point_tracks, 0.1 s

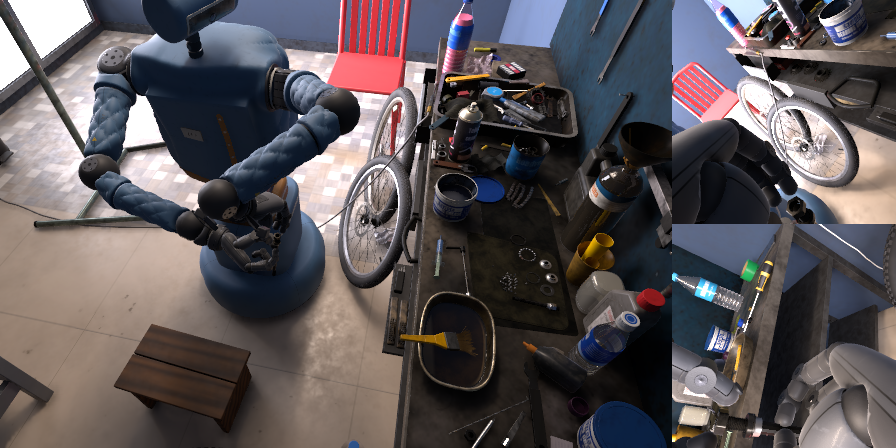R -135 60 987, 97 -20 12, 23 95 -23, 0, tips 18 36 108, 24 52 109, 6 45 63, -14 43 56. L -139 20 938, 0 65 76, -51 66 -55, 24, tips 17 -26 124, 25 -67 124, 6 -67 124, -13 -40 67. Camera 876, 0 -65 -76
0: (227.2, 259.0, 0.972)
1: (277.3, 244.1, 0.989)
2: (278.9, 252.2, 0.985)
3: (0.018, 0.036, 0.108)
4: (0.024, 0.052, 0.109)
5: (0.006, 0.045, 0.063)
6: (-0.014, 0.043, 0.056)
10: (266.5, 194.5, 0.846)
11: (267.4, 238.3, 0.926)
12: (279.1, 225.2, 0.950)
13: (0.017, -0.026, 0.124)
14: (0.025, -0.067, 0.124)
15: (0.006, -0.067, 0.124)
16: (-0.013, -0.040, 0.067)

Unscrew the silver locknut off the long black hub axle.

0: (227.1, 258.9, 0.972)
1: (277.2, 244.1, 0.989)
2: (278.8, 252.2, 0.984)
3: (0.024, 0.051, 0.102)
4: (0.023, 0.033, 0.090)
6: (-0.013, 0.043, 0.056)
10: (266.1, 194.5, 0.847)
11: (267.5, 238.0, 0.927)
12: (278.4, 225.6, 0.950)
13: (0.017, -0.029, 0.124)
14: (0.025, -0.066, 0.125)
15: (0.006, -0.065, 0.124)
